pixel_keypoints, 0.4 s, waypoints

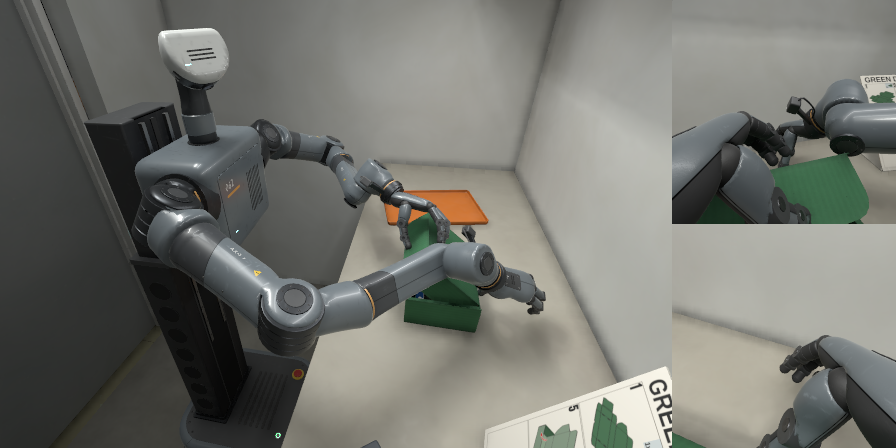R 391 161 791, 18 51 84, 97 6 -24, 85, tips 17 -4 124, 28 97 125, 6 97 125, -17 98 121. L 207 39 809, 12 97 -19, -91 18 36, 59, tips 18 -9 124, 27 -84 125, 6 -84 125, -16 -86 121. Base. Camera 1483, -3 -85 -53

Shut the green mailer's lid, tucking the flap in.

R679573501643599500689606502t500500499i500500500m500500500r500500500 L578465516573542516608529508t499501500i500501500m500500500r500500500 B500500500
